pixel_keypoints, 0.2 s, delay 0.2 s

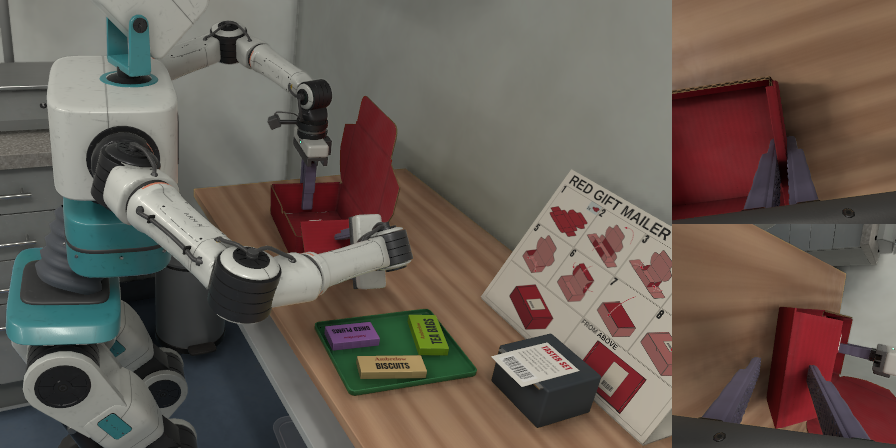R 14 61 1408, -29 8 95, -7 -100 7, 62. L -70 -50 1667, -9 88 46, -28 -47 84, 9. Base. Camera 748, 10 -89 -45

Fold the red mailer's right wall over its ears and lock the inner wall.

R521492517506550505500496517 L473400503468468500470474504 B500500500
